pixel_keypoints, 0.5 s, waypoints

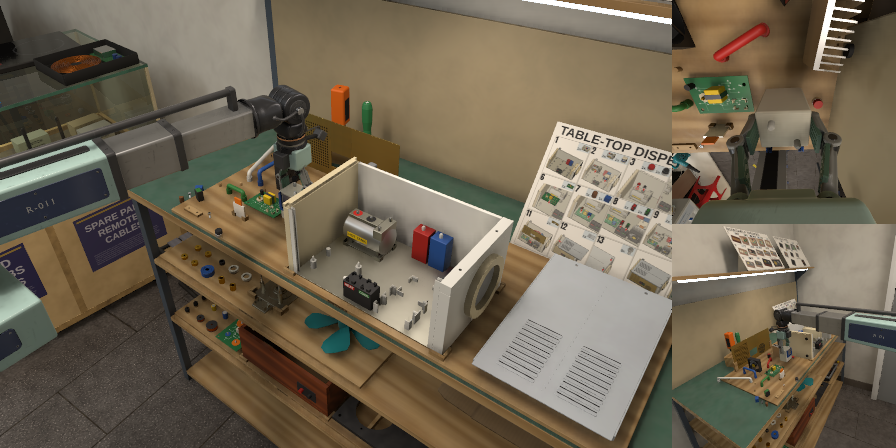R -96 -73 1304, 2 80 60, 77 37 -52, 59. Base. Camera 829, -2 -80 -60

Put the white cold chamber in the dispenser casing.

R458289406450360411473373412 B500500500
